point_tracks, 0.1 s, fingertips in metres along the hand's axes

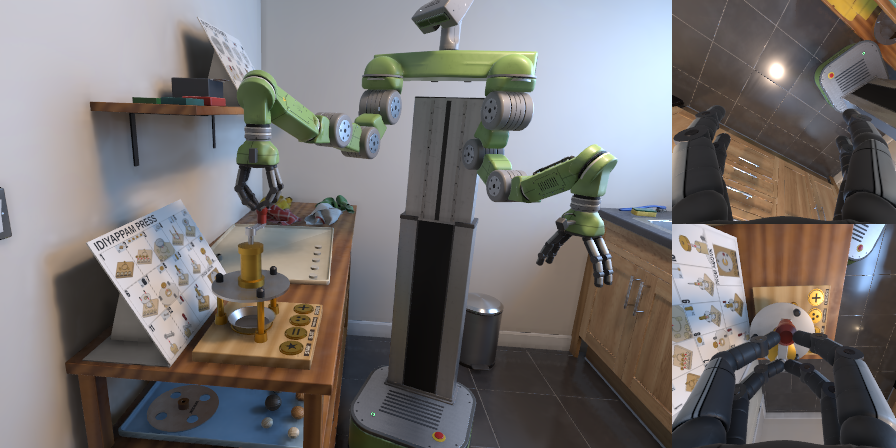R -182 -46 975, -4 96 26, 100 6 -6, 13, tips 18 -11 146, 18 18 146, -18 7 144, -18 -7 144. L 573 110 1004, -3 96 26, -47 -25 85, 126, tips 18 74 147, 18 -74 146, -18 -74 147, -18 74 147. Base. Camera 1378, 4 -96 -26
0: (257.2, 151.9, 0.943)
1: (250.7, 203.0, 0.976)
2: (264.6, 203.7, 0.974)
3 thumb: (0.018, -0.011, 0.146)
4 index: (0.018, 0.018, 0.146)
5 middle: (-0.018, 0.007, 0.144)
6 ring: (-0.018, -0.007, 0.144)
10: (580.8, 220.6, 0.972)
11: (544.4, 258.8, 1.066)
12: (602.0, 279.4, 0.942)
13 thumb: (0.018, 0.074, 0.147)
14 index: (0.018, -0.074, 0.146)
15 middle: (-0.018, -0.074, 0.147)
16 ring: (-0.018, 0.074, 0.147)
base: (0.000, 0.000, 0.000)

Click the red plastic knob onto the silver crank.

0: (256.2, 150.0, 0.940)
1: (249.9, 201.4, 0.973)
2: (264.1, 202.1, 0.971)
3 thumb: (0.018, -0.012, 0.145)
4 index: (0.018, 0.019, 0.146)
5 middle: (-0.018, 0.008, 0.144)
6 ring: (-0.018, -0.008, 0.144)
10: (580.4, 221.0, 0.970)
11: (544.0, 259.2, 1.063)
12: (601.6, 279.9, 0.939)
13 thumb: (0.018, 0.074, 0.146)
14 index: (0.018, -0.075, 0.146)
